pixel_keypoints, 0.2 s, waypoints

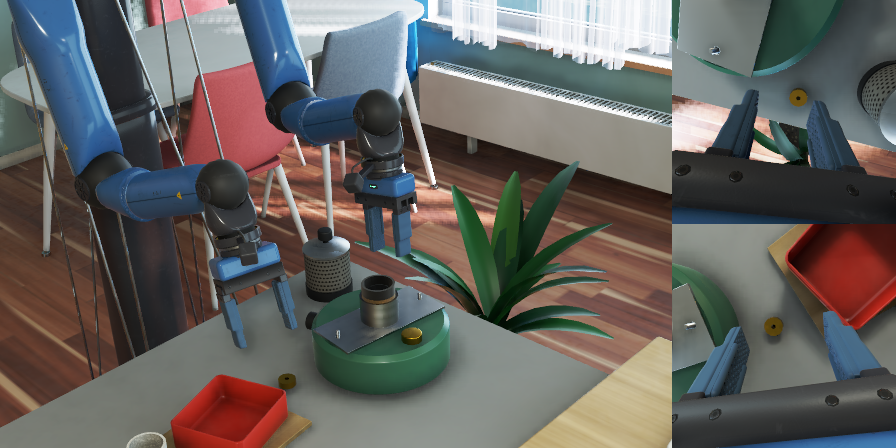R -106 156 1491, 26 95 16, -88 30 -36, 71. L 89 35 1666, 10 95 29, -70 -14 70, 47. Base. Camera 912, -7 -89 -45

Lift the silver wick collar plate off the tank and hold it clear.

R394515501448618486387648486 L540423496521534483576531481 B500500500
